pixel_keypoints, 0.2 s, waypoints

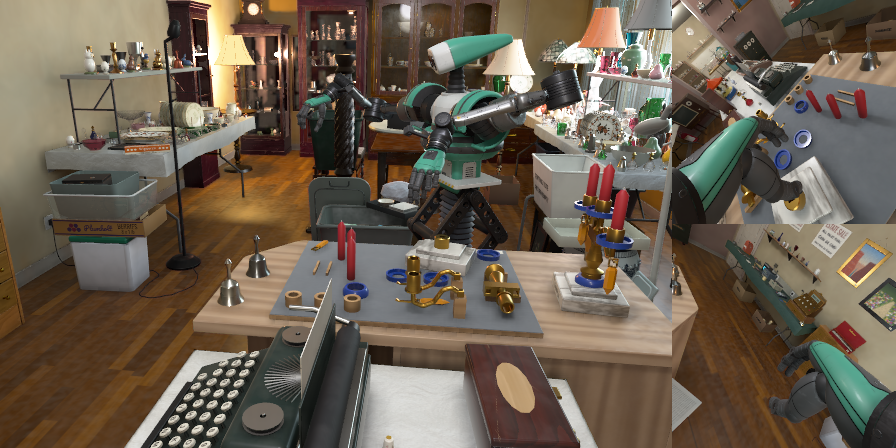R -100 -374 2008, -23 95 19, -86 -11 -49, 40, tips 15 19 124, 24 74 125, 6 74 126, -10 40 65, -21 39 60. L 236 -78 1476, -7 95 29, 48 -23 85, 62, tips 15 -8 125, 24 -85 125, 6 -85 125, -10 -40 66, -22 -39 60. Base. Camera 609, 0 -95 -32

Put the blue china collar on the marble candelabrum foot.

R480308500481358501465352499t500499500i500501500m500501500r500500500l500500500 L596410503594468502590477505t500500500i500500500m500500500r500500500l501500500 B500500500
